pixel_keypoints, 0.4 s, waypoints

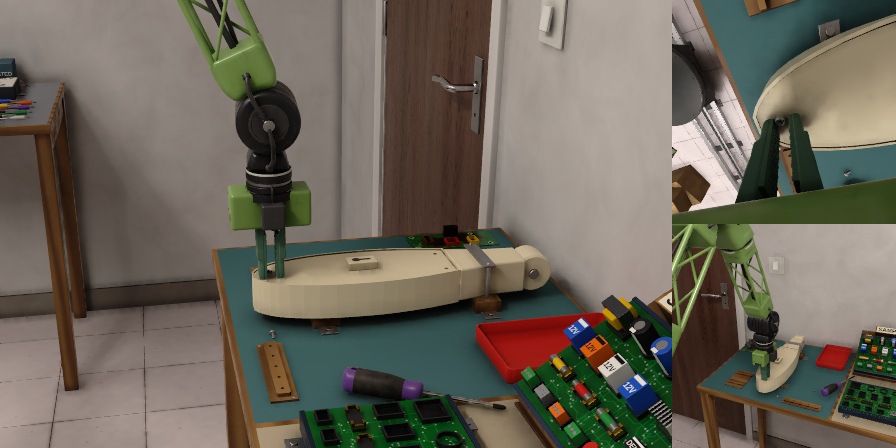R -93 79 1322, 0 93 36, 98 -7 18, 13. Base. Camera 1414, 0 -93 -36

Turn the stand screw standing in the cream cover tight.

R426458512419574511438572511 B500500499
